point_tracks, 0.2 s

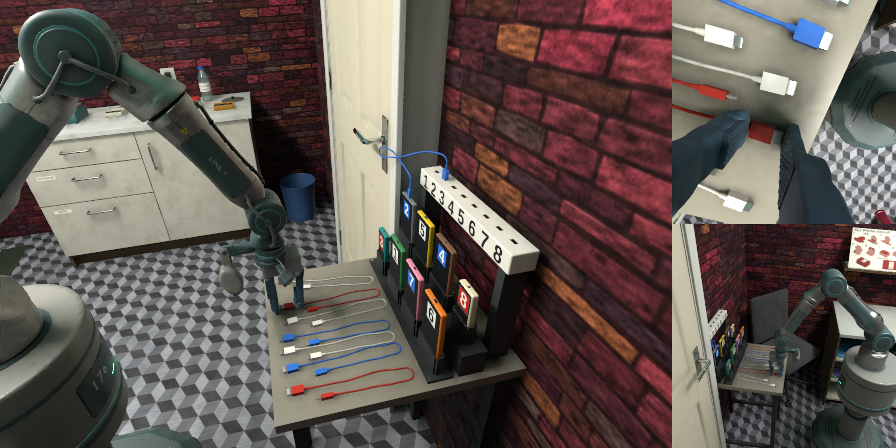R -131 189 873, 4 86 52, -97 16 -20, 35. Base. Camera 1360, -6 -85 -52
0: (271.6, 263.3, 0.811)
1: (289.9, 302.8, 0.878)
2: (265.9, 307.7, 0.867)
base: (0.000, 0.000, 0.000)

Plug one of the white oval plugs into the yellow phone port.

0: (271.9, 264.3, 0.812)
1: (289.9, 303.7, 0.880)
2: (265.9, 308.5, 0.869)
